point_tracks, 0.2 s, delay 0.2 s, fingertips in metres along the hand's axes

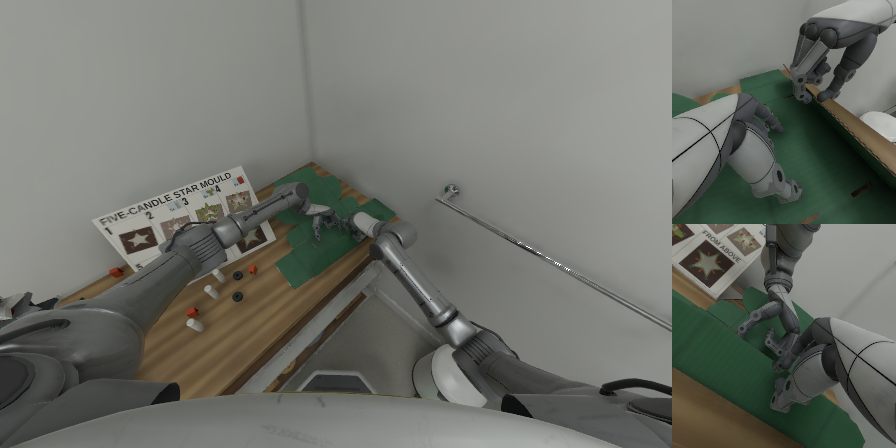R 56 33 841, -26 35 90, -63 -77 12, 6, tips 17 34 121, 18 67 124, 7 47 80, -11 43 71. L -22 38 886, 25 86 44, -82 43 -38, 53, tips 11 -3 133, 17 -98 136, 7 -47 80, -11 -43 71. Base. Head 2 51. Camera 730, 0 -63 -78
0: (361.4, 220.3, 0.733)
1: (352.0, 234.6, 0.839)
2: (347.6, 229.2, 0.843)
3 thumb: (0.017, 0.034, 0.121)
4 index: (0.018, 0.067, 0.124)
5 middle: (0.007, 0.047, 0.080)
6 ring: (-0.011, 0.043, 0.071)
10: (321.0, 205.3, 0.833)
11: (321.5, 236.7, 0.872)
12: (337.0, 228.5, 0.899)
13 thumb: (0.011, -0.003, 0.133)
14 index: (0.017, -0.098, 0.136)
15 middle: (0.007, -0.047, 0.080)
16 ring: (-0.011, -0.043, 0.071)
base: (0.000, 0.000, 0.000)
head: (0.028, 0.888)

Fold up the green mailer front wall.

0: (367.5, 221.4, 0.705)
1: (359.1, 239.2, 0.807)
2: (352.7, 233.3, 0.811)
3 thumb: (0.016, 0.031, 0.123)
10: (319.6, 204.4, 0.819)
11: (319.5, 236.0, 0.864)
12: (336.6, 226.4, 0.893)
13 thumb: (0.010, 0.004, 0.134)
14 index: (0.016, -0.101, 0.136)
head: (0.027, 0.886)
